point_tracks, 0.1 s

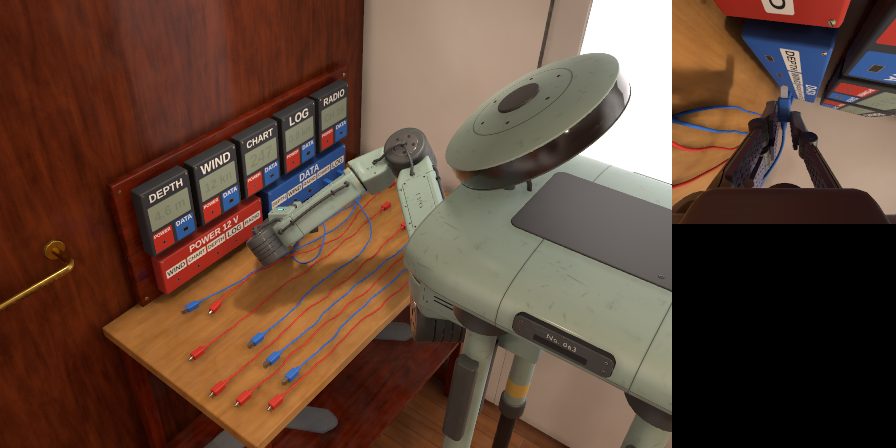R -99 -33 1586, 21 -33 92, -9 -94 -32, 14. Base. Camera 1832, 0 -80 -61
0: (282.5, 225.7, 1.476)
1: (296.7, 216.1, 1.592)
2: (295.2, 203.4, 1.581)
base: (0.000, 0.000, 0.000)

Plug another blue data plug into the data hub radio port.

0: (289.9, 228.6, 1.537)
1: (308.4, 209.7, 1.639)
2: (308.0, 202.8, 1.629)
